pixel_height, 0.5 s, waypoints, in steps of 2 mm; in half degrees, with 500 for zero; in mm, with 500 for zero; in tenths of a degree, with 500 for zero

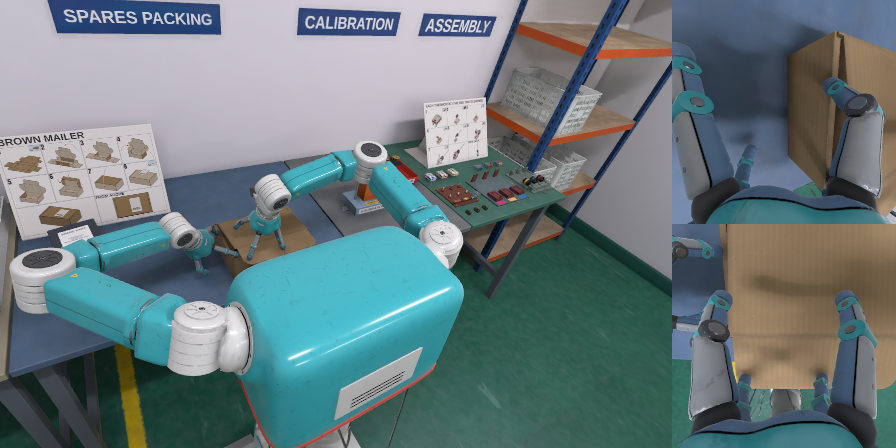R -118 741 822, -18 94 28, 95 24 -19, 126, tips 0 -73 123, 73 0 123, 0 72 125, -73 0 123. L -263 824 825, 20 82 53, 9 -56 83, 106, tips 0 60 123, 96 0 108, 0 -59 123, -97 0 108. Base. Camera 1663, 9 63 78, 99 -14 0

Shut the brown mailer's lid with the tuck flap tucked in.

R259246441511499507500t500501500i500500500m500500496r500500500 L210251418499500500485t500494500i500500500m500500500r503500503 B500500500
